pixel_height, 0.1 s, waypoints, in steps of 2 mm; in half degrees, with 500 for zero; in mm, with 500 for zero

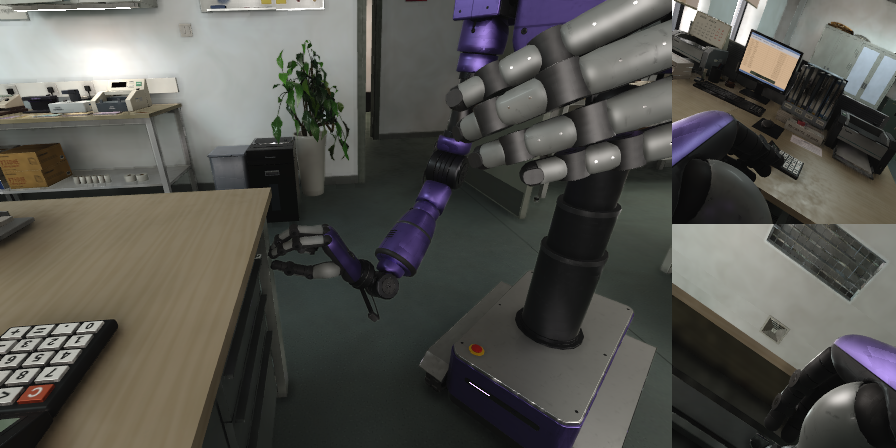R -173 482 781, -99 1 -12, -1 -100 -1, 17, tips 26 60 218, 41 103 220, 11 103 219, -17 71 116, -38 68 104. L 197 46 385, -62 49 61, 73 7 68, 168, tips 26 18 216, 37 -182 218, 7 -183 219, -22 -184 213, -49 -181 180. Camera 1141, -1 44 90, 100 3 0

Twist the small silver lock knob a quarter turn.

R269253337499500500501t500500500i500500500m500501500r500500499l500501500 L516100548500500500500
